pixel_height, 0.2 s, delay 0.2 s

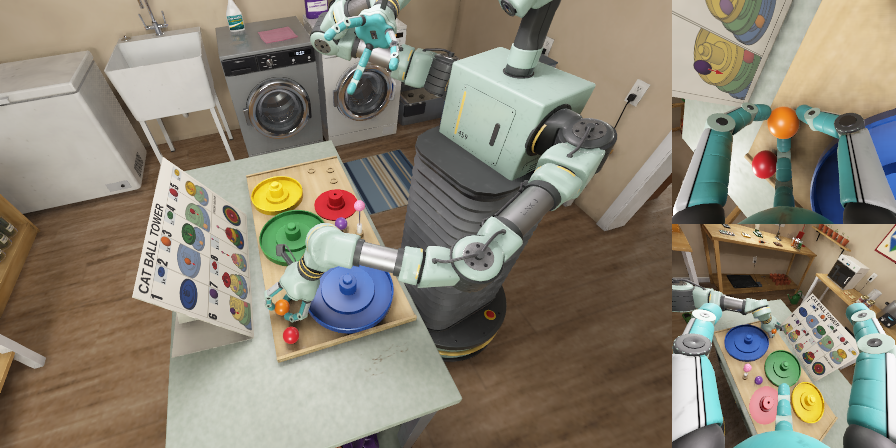R 32 295 724, -42 36 -84, -86 15 49, 142, tips 0 -82 147, 71 41 147, -71 41 147. L -166 722 387, -52 85 -11, 23 27 94, 33, tips 0 24 147, 22 -12 147, -21 -12 147. Camera 759, -4 74 67, 100 5 0

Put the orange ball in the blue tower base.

R357063464500500500500 L302290069502502495486t500493498i492505497m508505497
